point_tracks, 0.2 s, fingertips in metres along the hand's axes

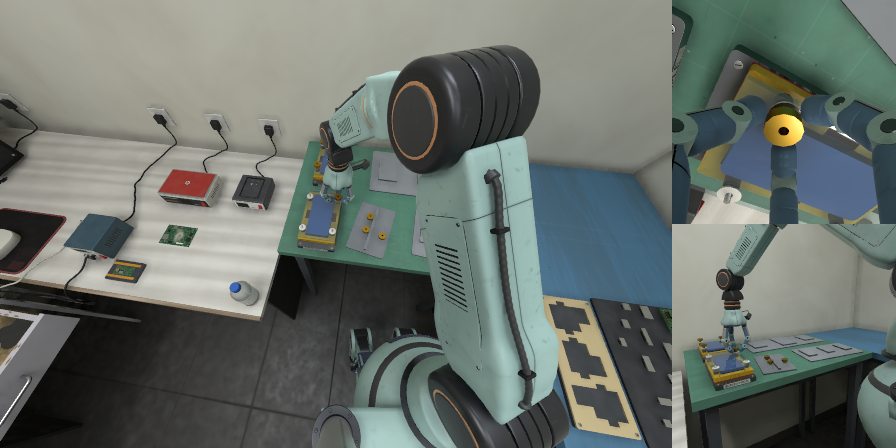R 7 -92 756, 0 49 87, -14 87 -48, 26, tips 0 -21 147, 18 10 146, -18 10 146. Base. Camera 1503, 0 -49 -87
0: (337.3, 171.1, 0.651)
1: (338.0, 190.2, 0.767)
2: (336.2, 201.2, 0.744)
3 thumb: (0.000, -0.021, 0.147)
4 index: (0.018, 0.010, 0.146)
5 middle: (-0.018, 0.010, 0.146)
base: (0.000, 0.000, 0.000)

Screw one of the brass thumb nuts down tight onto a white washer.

0: (337.4, 171.2, 0.650)
1: (337.7, 191.3, 0.764)
2: (336.6, 200.3, 0.746)
3 thumb: (0.000, -0.019, 0.146)
4 index: (0.016, 0.010, 0.147)
5 middle: (-0.012, 0.007, 0.147)
